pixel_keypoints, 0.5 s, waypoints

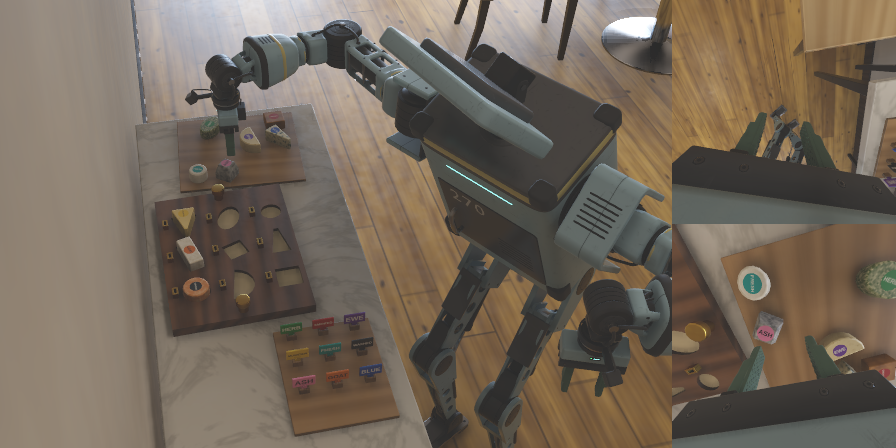R -268 -205 2201, -1 73 68, -16 -67 72, 58. L 437 288 1548, -1 73 68, -99 -12 11, 48. Base. Camera 1441, 1 -73 -68

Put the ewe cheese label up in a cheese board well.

R402299522394366524416346518 L757675500 B500500500
